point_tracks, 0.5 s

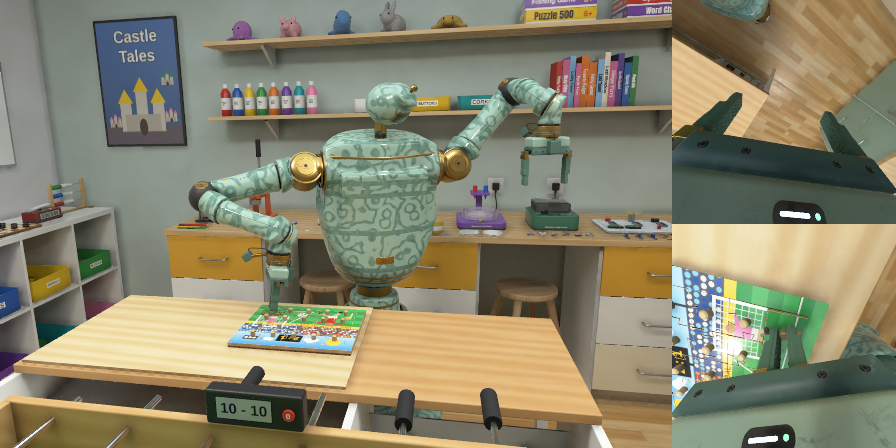R -174 227 1410, -12 98 18, -25 -20 95, 11. L 592 -124 1433, 2 98 21, 99 -6 15, 110. Base. Camera 555, -2 -98 -21
0: (276.6, 262.8, 1.389)
1: (273.3, 306.2, 1.395)
2: (271.9, 302.4, 1.424)
10: (546.4, 136.3, 1.408)
11: (564.7, 178.2, 1.443)
12: (522.4, 180.2, 1.423)
base: (0.000, 0.000, 0.000)

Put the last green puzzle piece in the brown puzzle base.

0: (275.8, 263.5, 1.386)
1: (272.2, 306.4, 1.398)
2: (271.3, 303.8, 1.417)
10: (546.4, 136.3, 1.408)
11: (564.6, 178.2, 1.443)
12: (522.3, 180.2, 1.423)
